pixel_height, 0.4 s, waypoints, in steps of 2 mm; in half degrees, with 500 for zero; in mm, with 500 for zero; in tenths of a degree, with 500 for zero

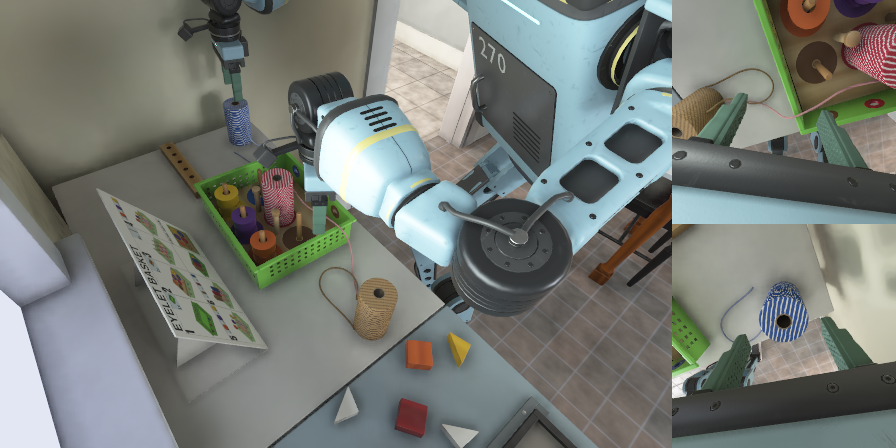R -228 486 874, -1 100 -1, -44 0 90, 77. L -4 482 463, 0 100 -1, -7 1 100, 77. Base. Camera 1327, 4 75 67, 100 -6 0

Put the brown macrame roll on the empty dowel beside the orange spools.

R232086420 L346238421500449500500
